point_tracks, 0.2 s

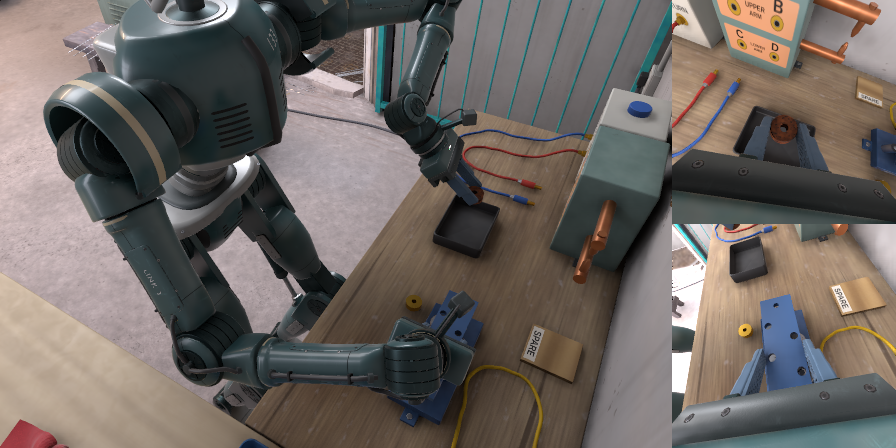R 168 181 782, 37 6 93, 86 35 -37, 52. L 268 -65 972, 68 65 33, -35 69 -64, 35. Base. Camera 768, -2 -70 -72
0: (426.1, 351.5, 0.671)
1: (420.4, 327.6, 0.796)
2: (463.1, 347.6, 0.769)
10: (434.0, 146.8, 0.932)
11: (469.0, 199.2, 0.955)
12: (473.8, 181.0, 0.990)
base: (0.000, 0.000, 0.000)

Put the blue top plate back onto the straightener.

0: (426.2, 351.0, 0.672)
1: (423.4, 328.4, 0.794)
2: (460.3, 345.6, 0.771)
10: (433.8, 146.5, 0.932)
11: (470.5, 192.9, 0.966)
12: (472.2, 186.3, 0.979)
